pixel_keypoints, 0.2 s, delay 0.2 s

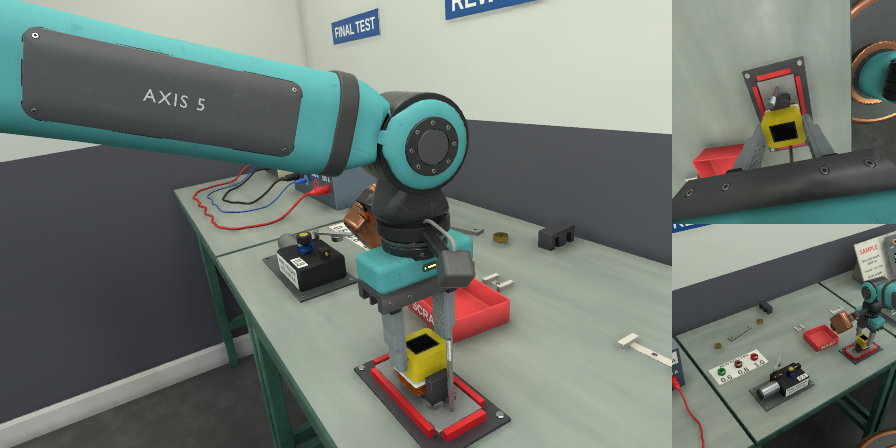R 92 133 465, 13 93 35, -89 26 -38, 49. Camera 357, -12 -93 -34

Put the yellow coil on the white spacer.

R577533502613665507552706496
